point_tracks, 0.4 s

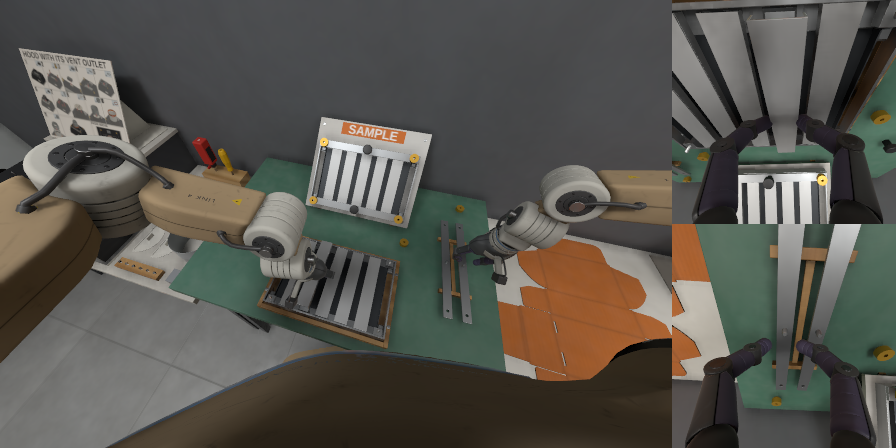R 363 99 612, 4 41 91, -97 -19 14, 28, tips 0 -23 146, 0 22 146. L -54 122 583, 10 29 95, -96 -23 17, 26, tips 0 22 145, 0 -21 146. Base. Camera 605, 0 -59 -81
0: (494.1, 244.9, 0.503)
1: (477.1, 261.1, 0.609)
2: (458.5, 257.3, 0.616)
3: (0.000, -0.023, 0.146)
4: (0.000, 0.022, 0.146)
10: (303.5, 264.8, 0.469)
11: (305.9, 267.6, 0.587)
12: (322.7, 272.3, 0.579)
13: (0.000, 0.022, 0.145)
14: (0.000, -0.021, 0.146)
base: (0.000, 0.000, 0.000)

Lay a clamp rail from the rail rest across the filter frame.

0: (489.3, 250.3, 0.517)
1: (474.0, 265.3, 0.623)
2: (455.7, 261.4, 0.630)
4: (0.000, 0.022, 0.147)
10: (302.9, 269.4, 0.477)
11: (308.8, 270.5, 0.595)
12: (319.7, 273.7, 0.590)
13: (0.000, 0.002, 0.138)
14: (0.000, 0.007, 0.134)
